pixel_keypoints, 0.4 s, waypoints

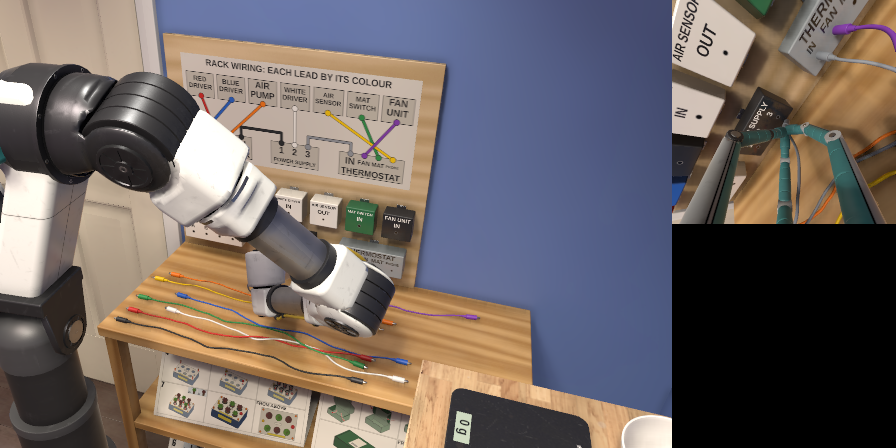R -103 92 1423, 15 1 99, -14 99 1, 0, tips 0 1 199, 5 4 201, -5 5 201. Base. Camera 1629, 4 -87 -50

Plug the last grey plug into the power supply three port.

R450555501462527501458574501t500530485i460476475m541475474 B500500500
